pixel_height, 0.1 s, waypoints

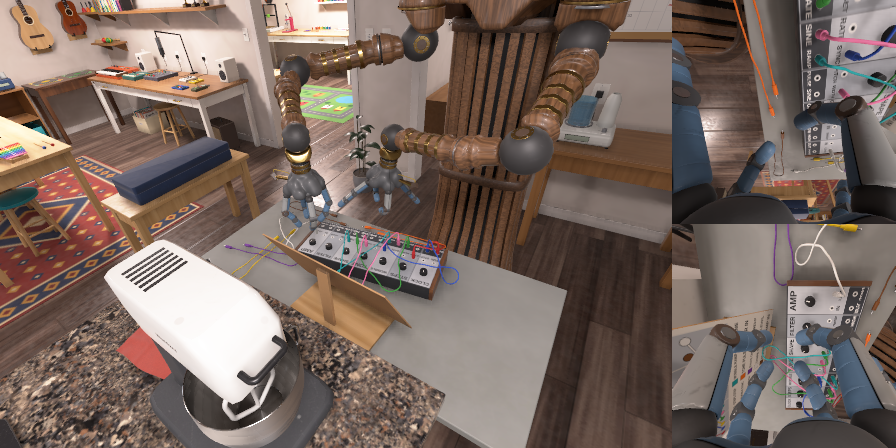R -145 658 930, 1 100 -2, 95 0 31, 52, tips 0 -36 179, 36 0 179, 0 36 179, -36 0 179. L 96 726 1079, -17 98 9, 15 12 -98, 44, tips 0 32 163, 146 0 157, 0 -32 163, -145 0 158. Base. Camera 879, -5 59 80, 100 9 0

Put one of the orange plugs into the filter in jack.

R309218221500500500501t500500500i500500500m500500500r501500500 L370206121489539493501t500500500i500500500m500500500r500500500 B500500500
